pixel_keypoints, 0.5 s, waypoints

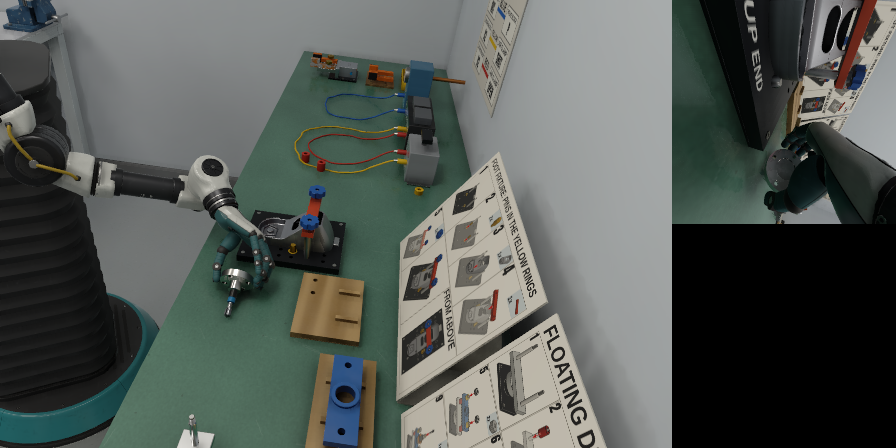R -189 106 950, -16 93 -34, 99 15 -4, 67, tips 15 6 124, 21 89 126, 4 87 126, -12 88 122, -28 91 108. Base. Camera 1511, 10 -80 -59

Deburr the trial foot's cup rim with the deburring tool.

R415495501383575500421585501t500503500i500491500m500496499r500490500l500489501 B500500500
